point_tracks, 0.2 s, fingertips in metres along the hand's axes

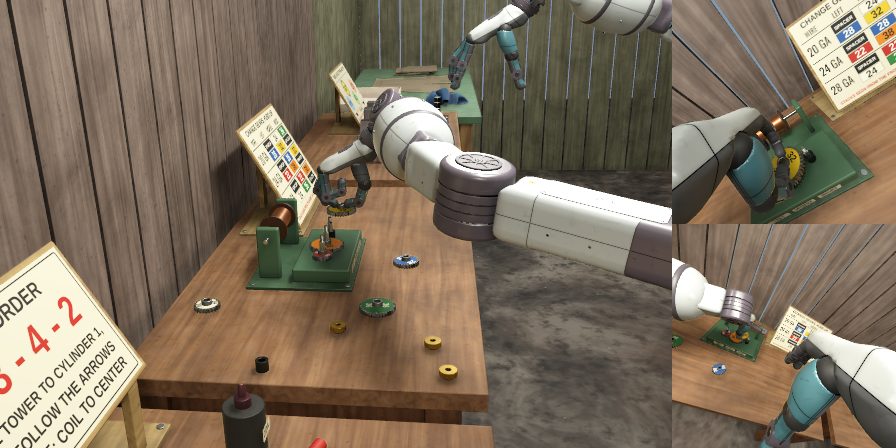R 339 -319 1579, 4 94 34, -95 -7 31, 119, tips 21 -14 152, 30 130 154, 6 130 155. L 12 -34 1583, 0 94 34, 99 4 -13, 3, tips 25 -42 133, 29 -76 136, 9 -56 79. Camera 1483, -4 -94 -34
0: (488.1, 25.4, 1.538)
1: (518.2, 81.1, 1.558)
2: (455.3, 80.5, 1.601)
3 thumb: (0.021, -0.014, 0.152)
4 index: (0.030, 0.130, 0.154)
5 middle: (0.006, 0.130, 0.155)
10: (340.2, 156.0, 1.541)
11: (345.3, 208.1, 1.581)
12: (335.1, 207.7, 1.584)
13 thumb: (0.025, -0.042, 0.133)
14 index: (0.029, -0.076, 0.136)
15 middle: (0.009, -0.056, 0.079)

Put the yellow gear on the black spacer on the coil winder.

0: (488.4, 25.4, 1.538)
1: (518.4, 81.2, 1.558)
2: (455.5, 80.5, 1.601)
10: (331.2, 154.8, 1.571)
11: (335.0, 205.8, 1.612)
12: (326.3, 205.3, 1.615)
13 thumb: (0.027, -0.062, 0.122)
14 index: (0.031, -0.056, 0.124)
15 middle: (0.009, -0.055, 0.080)
